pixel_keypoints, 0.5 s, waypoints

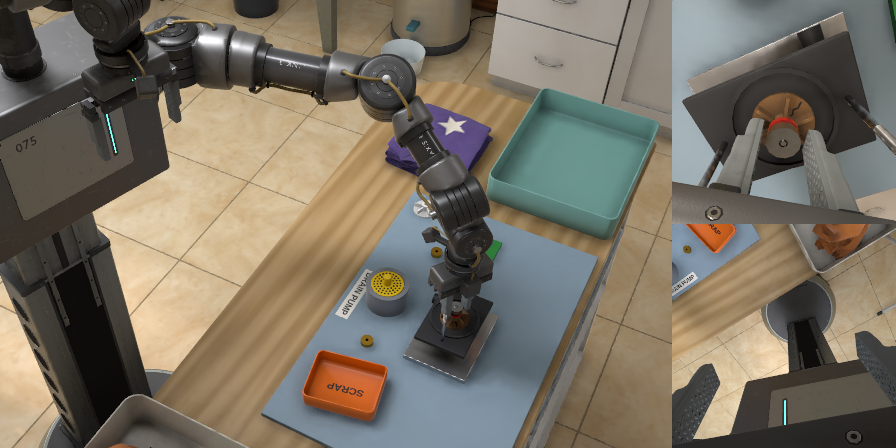R -279 -132 1255, 1 70 72, -73 49 -47, 110. L 230 157 1691, 1 69 72, 90 -32 30, 33. Base. Camera 2281, -1 -70 -72

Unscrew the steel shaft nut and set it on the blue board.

R289257500 L624559500627628491609614509 B500500500
